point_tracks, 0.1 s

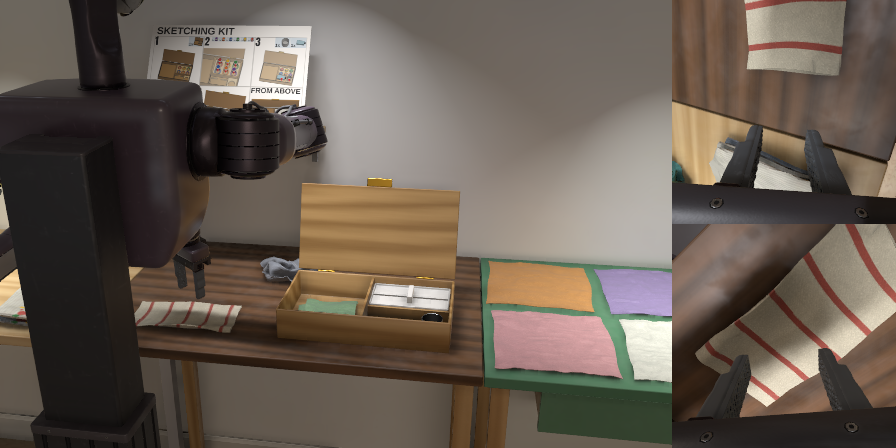R -331 145 1639, 2 89 45, -73 -30 62, 57. L -530 131 1632, 8 69 72, -15 72 -68, 36. Base. Camera 814, -1 -93 -36
0: (184.4, 240.2, 1.586)
1: (200.6, 292.6, 1.615)
2: (180.2, 280.7, 1.663)
10: (84.4, 245.4, 1.546)
11: (97.4, 290.2, 1.613)
12: (106.5, 271.3, 1.651)
base: (0.000, 0.000, 0.000)

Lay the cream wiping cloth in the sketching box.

0: (182.5, 237.6, 1.593)
1: (200.8, 289.2, 1.624)
2: (175.9, 279.4, 1.666)
10: (84.7, 245.2, 1.546)
11: (97.8, 290.0, 1.614)
12: (106.8, 271.1, 1.651)
